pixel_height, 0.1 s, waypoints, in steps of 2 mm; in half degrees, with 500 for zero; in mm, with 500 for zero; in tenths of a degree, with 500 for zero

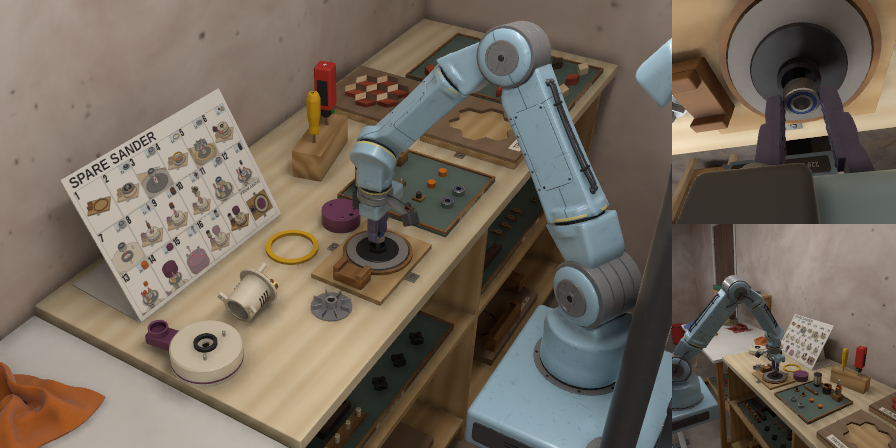R 66 1060 1397, 0 100 0, 54 0 84, 27. Base. Camera 1948, -1 60 80, 100 1 0

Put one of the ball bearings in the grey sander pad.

R373236441500500500473
